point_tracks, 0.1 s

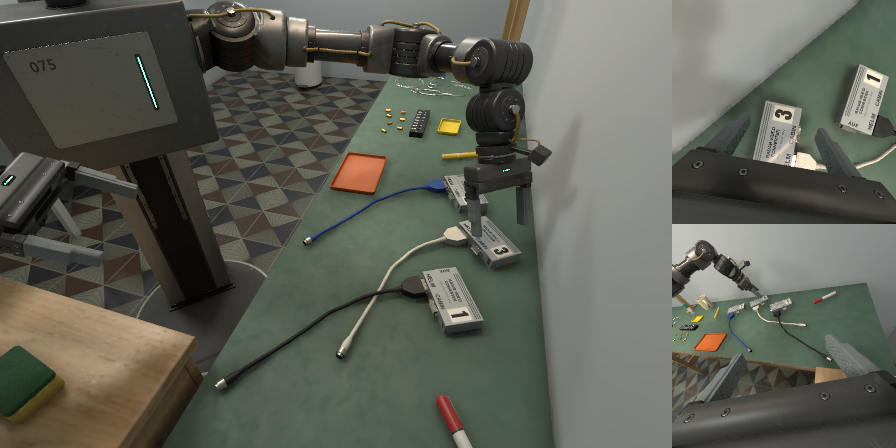R -287 -4 476, 90 28 33, 4 71 -70, 110. L 311 1 711, 16 95 27, -95 22 -20, 90. Camera 554, -4 -75 -66
0: (-3.4, 190.9, 0.437)
1: (127.7, 186.8, 0.522)
2: (87.8, 259.2, 0.430)
10: (495.9, 160.5, 0.678)
11: (473.4, 229.9, 0.700)
12: (523.5, 216.9, 0.722)

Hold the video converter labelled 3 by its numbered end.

0: (-3.6, 190.8, 0.437)
1: (127.5, 186.7, 0.522)
2: (87.7, 259.1, 0.430)
10: (496.5, 164.6, 0.680)
11: (475.7, 233.5, 0.702)
12: (523.4, 220.7, 0.723)
